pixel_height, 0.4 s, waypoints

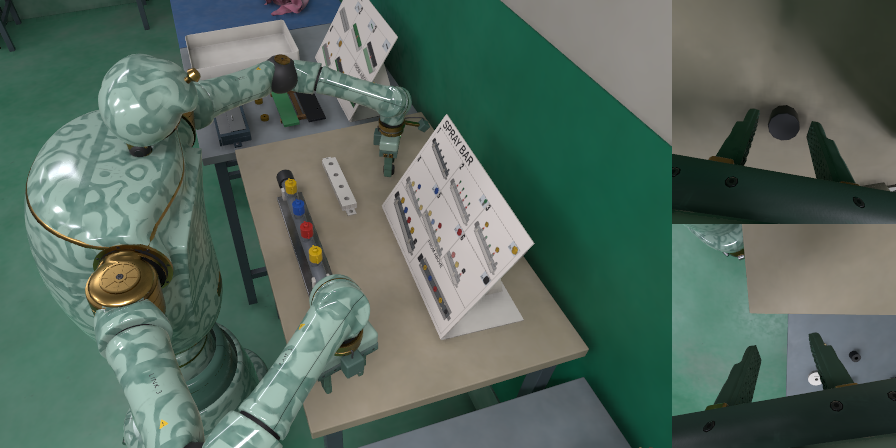R -15 858 462, 0 100 1, 86 0 51, 52. L 118 998 1179, -1 100 1, -19 1 -98, 52. Base. Camera 1023, -2 72 69, 100 3 0

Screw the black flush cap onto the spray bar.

R341376165500501500500 L388167016500500500500 B500500499
